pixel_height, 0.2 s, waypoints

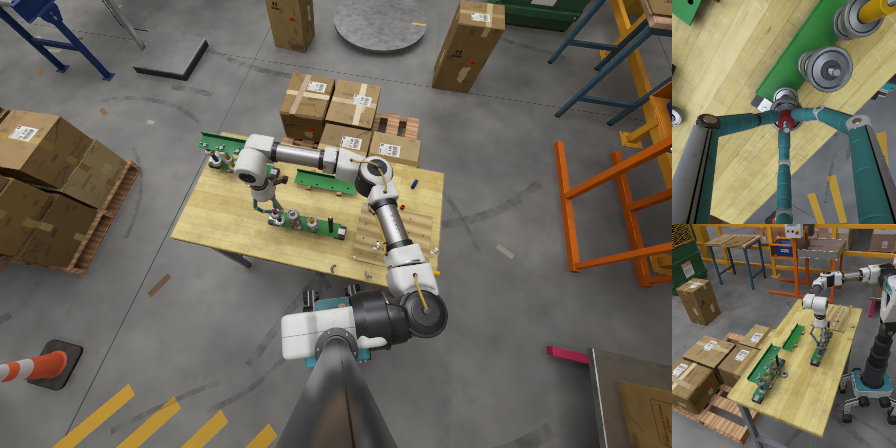R -247 880 400, -1 100 0, -9 0 -100, 15, tips 0 -12 199, 13 8 199, -12 8 199. Base. Camera 1046, 0 93 36, 100 0 0

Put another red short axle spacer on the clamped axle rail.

R273209166500500500502t500498500i501501500m500500500 B500500500
